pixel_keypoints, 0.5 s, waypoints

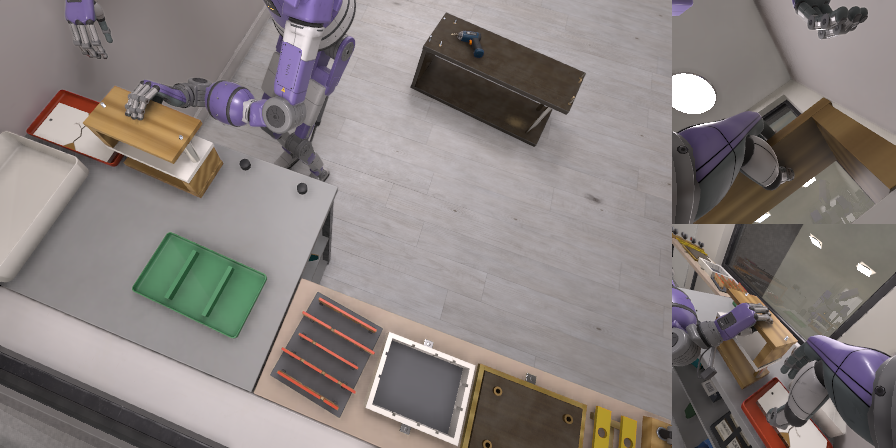R -610 -471 939, -2 54 84, 7 84 -53, 55, tips 15 12 124, 21 82 125, 4 82 126, -13 82 121. L -505 -272 892, -43 84 -34, 7 40 91, 7, tips 14 -34 124, 21 -57 125, 2 -56 125, -12 -55 121. Base. Camera 1721, 3 -35 -94

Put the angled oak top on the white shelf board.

R243161500274220502266247498i501501500m500501500 L327289502301343498297335506t500501500i500499500m503499501r500499500 B500500500
